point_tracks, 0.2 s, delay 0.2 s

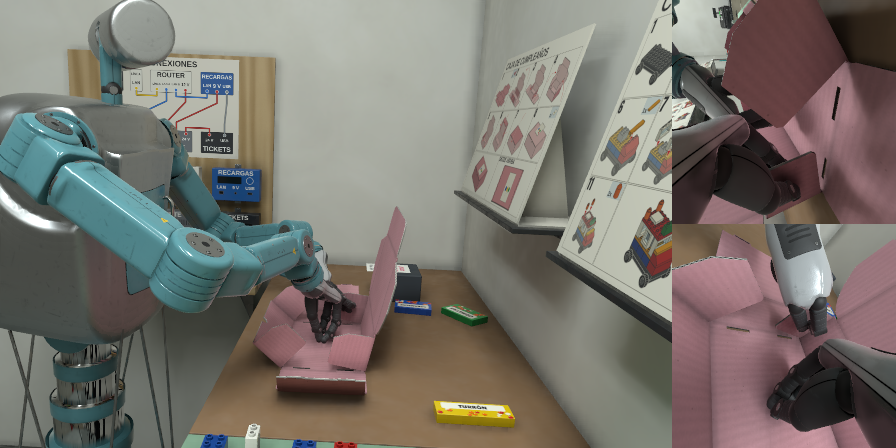R -34 233 1096, -9 99 14, 72 -4 69, 0, tips 13 46 123, 22 49 124, 4 49 124. L 27 186 1193, 73 68 10, 4 -18 98, 0, tips 13 -40 124, 19 -52 125, 5 -52 125. Base. Camera 450, 4 -98 -19
0: (323.6, 278.8, 1.079)
1: (315.2, 335.6, 1.089)
2: (322.3, 333.8, 1.103)
3: (0.013, 0.046, 0.123)
4: (0.022, 0.049, 0.124)
5: (0.004, 0.049, 0.124)
10: (308.2, 269.5, 1.181)
11: (347.0, 303.5, 1.203)
12: (346.8, 306.4, 1.184)
13: (0.013, -0.040, 0.124)
14: (0.019, -0.052, 0.125)
15: (0.005, -0.052, 0.125)
base: (0.000, 0.000, 0.000)

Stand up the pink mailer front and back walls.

0: (324.0, 285.8, 1.079)
1: (315.3, 342.6, 1.088)
2: (322.4, 340.9, 1.102)
3: (0.018, 0.071, 0.110)
4: (0.020, 0.036, 0.117)
5: (0.005, 0.041, 0.120)
10: (307.9, 272.3, 1.183)
11: (344.6, 308.1, 1.206)
12: (344.4, 311.2, 1.186)
13: (0.020, -0.068, 0.111)
14: (0.019, -0.034, 0.117)
15: (0.005, -0.043, 0.120)
